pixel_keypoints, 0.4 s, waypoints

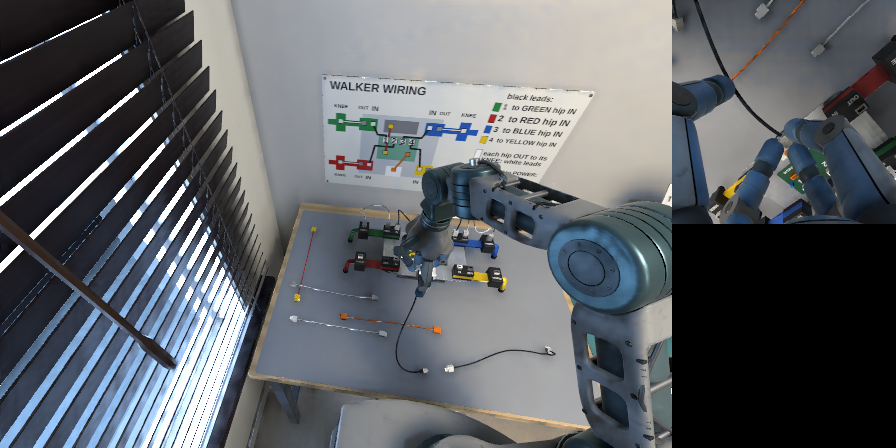R 203 102 769, 0 67 74, 14 -73 66, 69, tips 0 -70 158, 14 0 160, 0 18 157, -14 0 160. Base. Camera 806, 0 -66 -75

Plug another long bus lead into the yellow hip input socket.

R604508576593572575592534563t500500500i486500493m500499500r514500493 B500500500
